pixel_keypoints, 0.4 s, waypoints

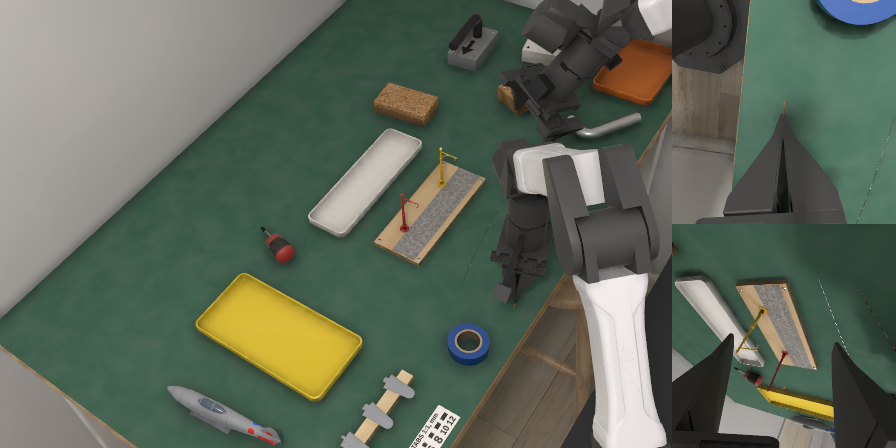R 322 -164 1306, -43 55 71, 49 81 -33, 75. L 277 111 1237, 12 64 76, -94 -18 30, 0. Camera 1068, -12 -64 -76

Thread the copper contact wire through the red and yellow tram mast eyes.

R743273500 L678520490667589492680593492
